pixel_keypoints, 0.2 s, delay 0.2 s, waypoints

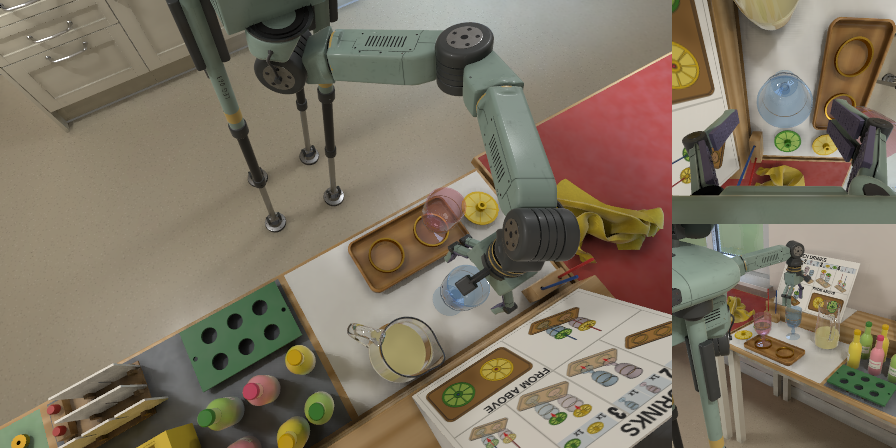R 260 106 717, 1 38 93, -52 -79 33, 108. Base. Camera 905, -1 -37 -93

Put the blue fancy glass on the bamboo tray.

R651567570650631562611553557 B500500500
